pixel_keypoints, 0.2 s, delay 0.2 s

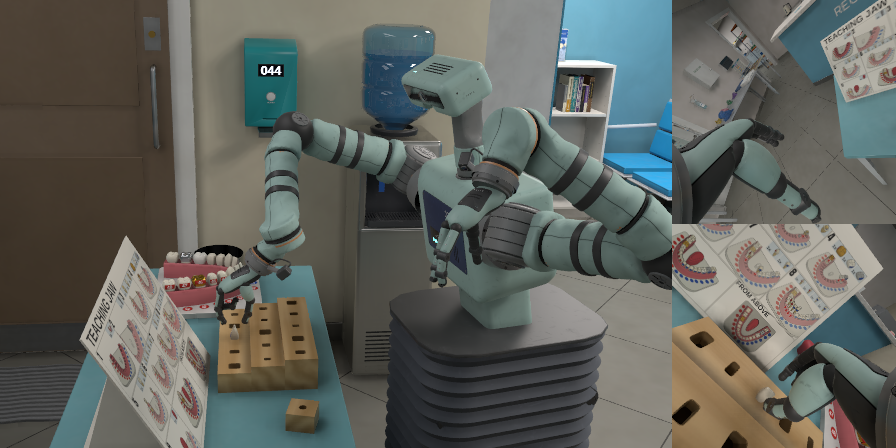R -204 191 1476, -3 95 32, -99 2 -13, 17, tips 12 18 104, 13 60 105, 5 36 62. L 170 60 1026, -3 95 32, 68 -21 70, 81, tips 13 10 103, 18 -89 104, 3 -90 105. Base. Camera 736, 3 -95 -32

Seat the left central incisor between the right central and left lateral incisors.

R397571505405653504390653505t500505500i500495500m500500500 L628439500 B500500500
